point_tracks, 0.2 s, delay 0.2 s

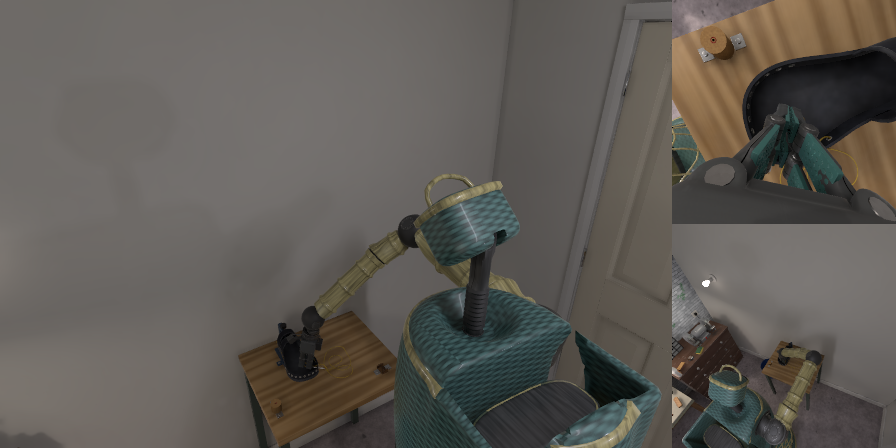R -118 542 1633, -15 87 47, 15 -45 88, 1. Camera 1313, -5 -89 -45
0: (308.5, 339.3, 1.576)
1: (304.1, 364.1, 1.624)
2: (305.3, 360.1, 1.642)

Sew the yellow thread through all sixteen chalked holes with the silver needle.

0: (310.3, 339.7, 1.576)
1: (306.5, 364.6, 1.623)
2: (307.5, 360.8, 1.641)
